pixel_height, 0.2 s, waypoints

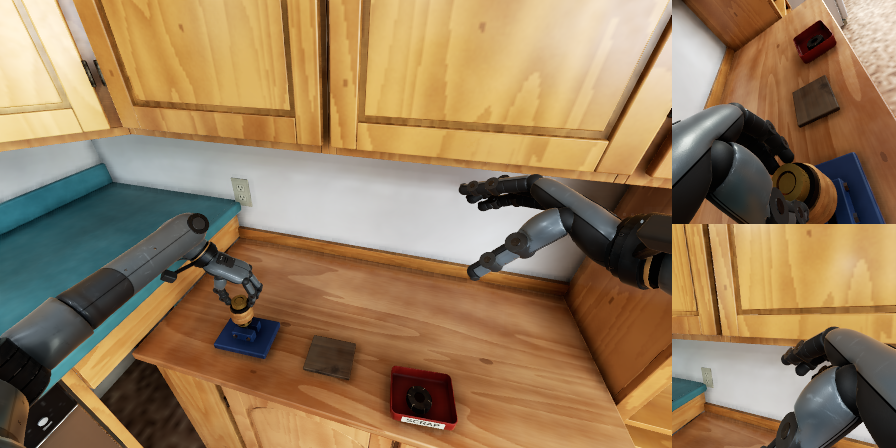R 177 209 304, -65 64 42, 20 -38 90, 96, tips 17 -13 122, 29 106 123, 6 107 125, -18 107 121. L -245 570 508, -1 100 0, -100 -1 -5, 39, tips 17 -19 124, 26 -74 125, 6 -73 124, -13 -42 57. Base. Camera 722, 0 56 83, 100 0 0

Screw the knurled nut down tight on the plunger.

R475226515500500500500 L239299152500412500499t500499500i500501500m500500500r500501505 B500500501
